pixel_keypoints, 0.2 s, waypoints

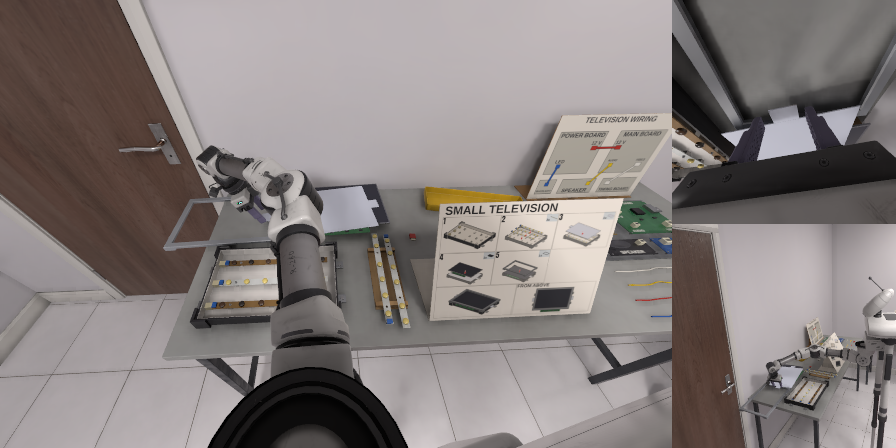R -249 -38 830, 37 59 71, -19 -70 68, 56. Base. Camera 625, 0 -70 -72

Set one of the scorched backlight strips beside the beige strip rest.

R397432451422481464423463449 B500500500
